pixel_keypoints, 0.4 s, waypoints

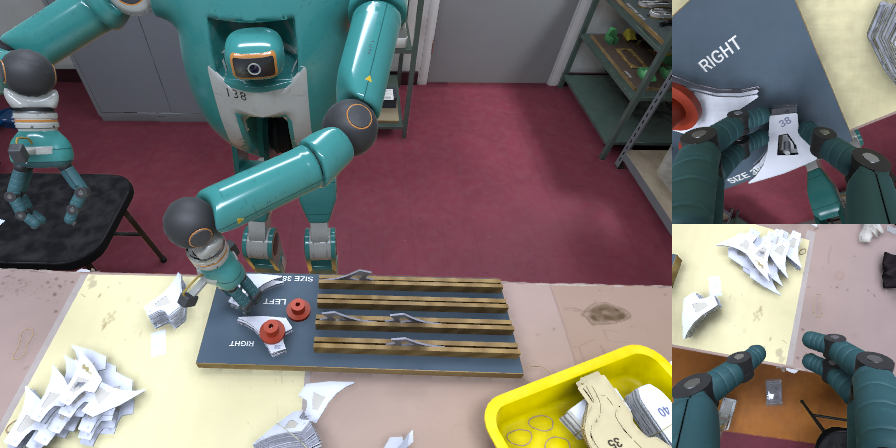R -488 -12 732, -1 96 27, -97 5 -22, 33, tips 0 -26 145, 12 25 146, -12 25 147. L -181 133 780, 9 57 81, -82 -42 39, 26, tips 0 22 145, 12 -21 147, -12 -21 147. Base. Camera 716, -1 -67 -74

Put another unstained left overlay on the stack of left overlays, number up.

R205383498236487500199489499t500500500i500500500m500500500 L383559506395600504409616507t500498500i500500500m500501500 B500500500
